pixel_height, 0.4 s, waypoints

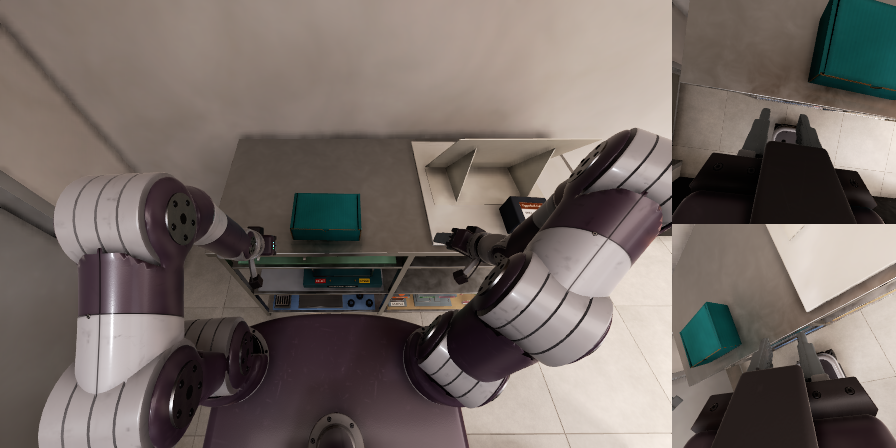R 309 650 363, -22 80 56, 87 42 -25, 37. L -201 661 353, 0 89 45, 100 0 0, 39. Base. Head 0 57. Camera 787, 0 84 54, 100 0 0

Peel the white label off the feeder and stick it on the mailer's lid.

R468237142506520528501 L264246126500500501500 B500500500 E503499
